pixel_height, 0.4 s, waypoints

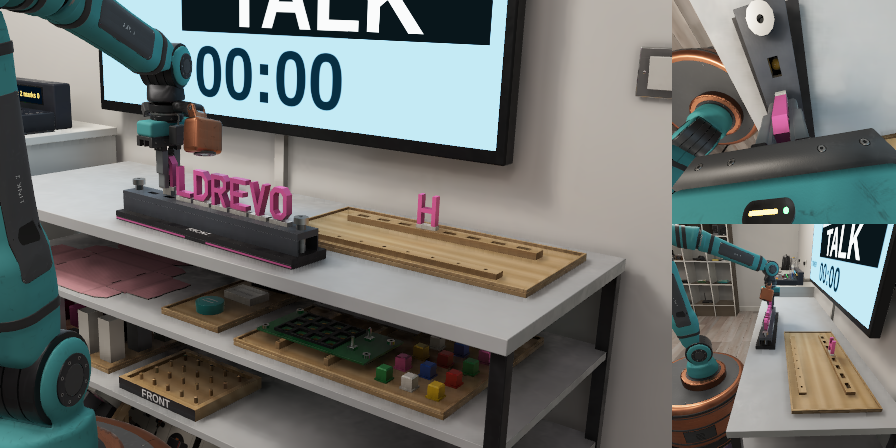R -320 324 1536, 0 100 0, 64 0 77, 14. Base. Camera 416, 1 25 97, 100 -3 0

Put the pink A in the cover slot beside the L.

R168187078500499500486 B500500500
